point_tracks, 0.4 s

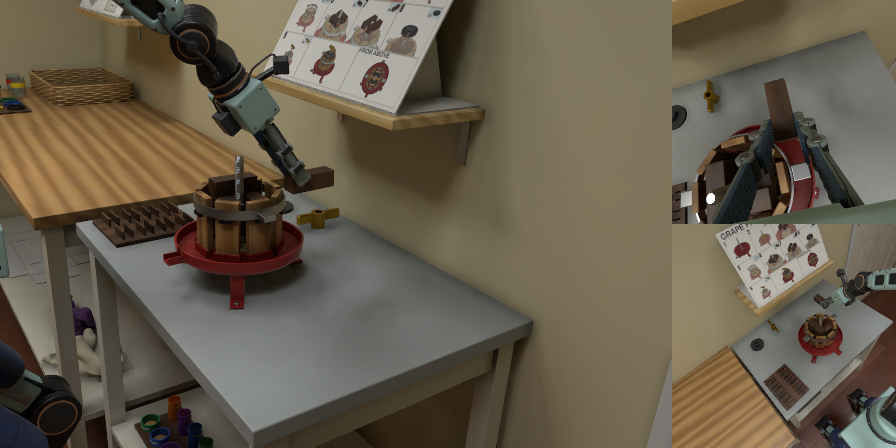R -73 -91 1100, 46 64 62, 56 33 -76, 29. Base. Camera 550, 5 -93 -37
0: (253.6, 116.6, 1.025)
1: (284.4, 165.4, 1.118)
2: (299.3, 173.2, 1.081)
base: (0.000, 0.000, 0.000)

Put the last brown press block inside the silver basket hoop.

0: (214.9, 106.1, 1.012)
1: (248.8, 158.3, 1.101)
2: (259.7, 164.3, 1.073)
